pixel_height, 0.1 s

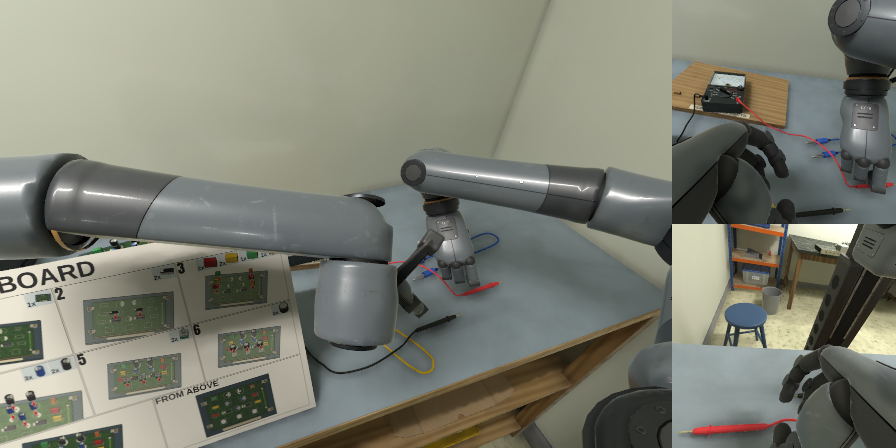R 259 448 402, 39 92 8, -12 14 -98, 10, tips 17 28 108, 26 65 108, 6 44 75, -13 41 67. L 113 379 288, 69 71 14, 45 -26 -85, 11, tips 17 -27 108, 26 -66 109, 6 -44 75, -13 -40 67. Base. Head -18 39. Camera 516, 0 63 78, 100 0 0

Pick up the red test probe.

R479269070499486495501t500500500i500500500m500500500r500500500 L419301100498495518499t500500500i500500500m500500499r500500500 B500500500
